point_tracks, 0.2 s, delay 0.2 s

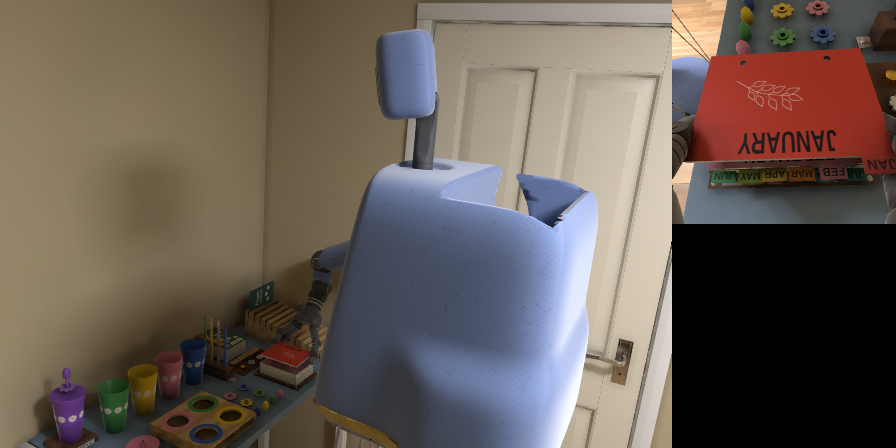R -149 450 2032, -37 83 -43, -83 -9 55, 143, tips 0 -79 177, 15 80 176, -15 93 176. Base. Camera 1034, 6 -96 -26
0: (305.5, 321.5, 2.083)
1: (311.1, 357.6, 1.987)
2: (273.8, 347.8, 2.076)
3: (0.000, -0.079, 0.177)
4: (0.015, 0.080, 0.176)
5: (-0.015, 0.093, 0.176)
base: (0.000, 0.000, 0.000)

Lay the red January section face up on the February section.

0: (305.1, 322.3, 2.083)
1: (309.5, 357.8, 1.991)
2: (275.3, 349.3, 2.072)
3: (0.000, -0.063, 0.180)
4: (0.015, 0.059, 0.179)
